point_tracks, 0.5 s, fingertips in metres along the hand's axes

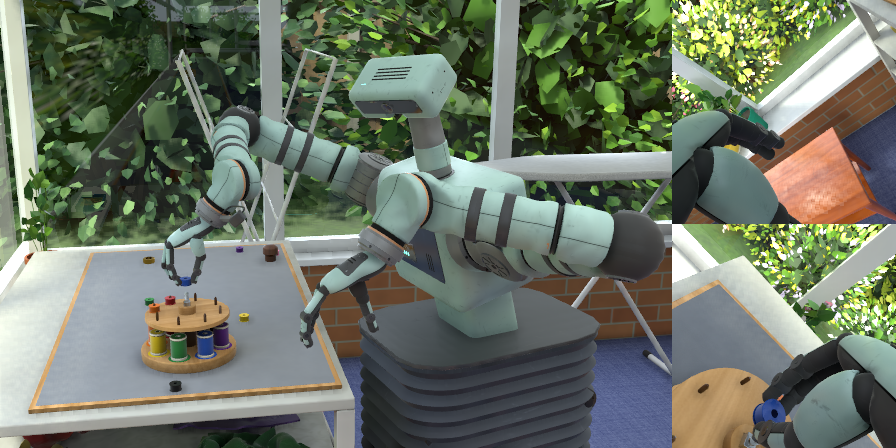R -274 98 1467, -1 97 25, -99 3 -14, 13, tips 13 25 104, 20 51 106, 6 51 105. L 6 146 1102, 0 97 25, 92 -10 39, 81, tips 13 10 103, 18 -89 104, 3 -90 105. Base. Camera 634, 0 -97 -25
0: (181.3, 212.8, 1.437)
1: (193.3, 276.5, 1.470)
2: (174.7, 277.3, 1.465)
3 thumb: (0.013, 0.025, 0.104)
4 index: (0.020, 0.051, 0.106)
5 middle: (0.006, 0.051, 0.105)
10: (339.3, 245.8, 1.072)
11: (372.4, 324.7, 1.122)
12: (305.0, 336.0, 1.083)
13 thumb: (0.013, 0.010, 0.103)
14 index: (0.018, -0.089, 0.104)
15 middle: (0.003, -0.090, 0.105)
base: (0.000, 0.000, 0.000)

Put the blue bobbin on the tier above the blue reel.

0: (201.4, 236.1, 1.418)
1: (209.8, 300.3, 1.449)
2: (198.4, 300.8, 1.446)
3 thumb: (0.014, 0.036, 0.101)
4 index: (0.019, 0.044, 0.103)
5 middle: (0.005, 0.047, 0.104)
10: (339.1, 246.0, 1.072)
11: (372.2, 324.9, 1.122)
12: (304.8, 336.2, 1.083)
